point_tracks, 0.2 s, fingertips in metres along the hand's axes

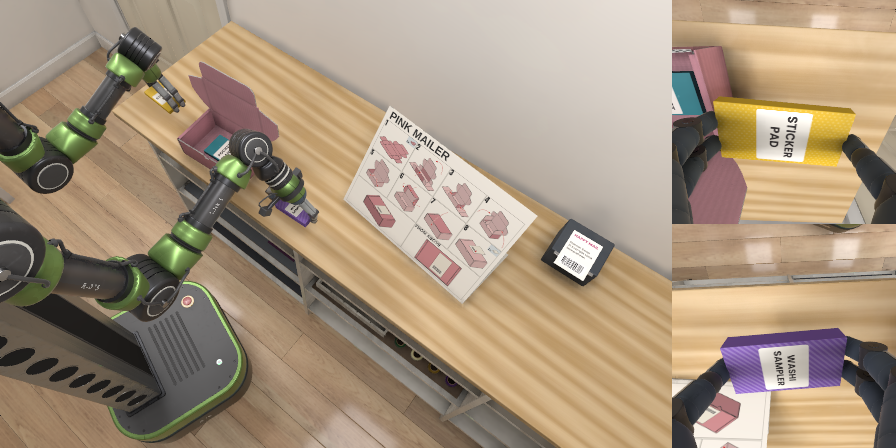R -97 -40 1142, 9 36 93, -81 -52 28, 90, tips 0 -52 145, 12 54 146, -12 54 147. L -483 -365 1305, 10 35 93, -75 -58 30, 105, tips 0 60 146, 12 -62 147, -12 -62 147. Base. Camera 1117, 0 -47 -88
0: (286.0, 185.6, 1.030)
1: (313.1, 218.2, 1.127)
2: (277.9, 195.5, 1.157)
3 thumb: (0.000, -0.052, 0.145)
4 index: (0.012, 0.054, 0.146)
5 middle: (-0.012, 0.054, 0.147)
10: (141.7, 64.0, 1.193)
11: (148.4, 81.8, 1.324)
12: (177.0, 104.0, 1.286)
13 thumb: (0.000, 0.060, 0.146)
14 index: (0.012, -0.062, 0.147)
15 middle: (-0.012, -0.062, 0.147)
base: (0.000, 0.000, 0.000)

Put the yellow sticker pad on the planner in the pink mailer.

0: (286.1, 185.6, 1.030)
1: (310.7, 216.6, 1.129)
2: (280.3, 196.9, 1.155)
3 thumb: (0.000, -0.036, 0.145)
4 index: (0.012, 0.041, 0.146)
5 middle: (-0.012, 0.040, 0.148)
10: (164.9, 80.0, 1.171)
11: (170.7, 98.1, 1.299)
12: (198.6, 116.7, 1.268)
13 thumb: (0.000, 0.045, 0.147)
14 index: (0.012, -0.050, 0.148)
15 middle: (-0.012, -0.047, 0.149)
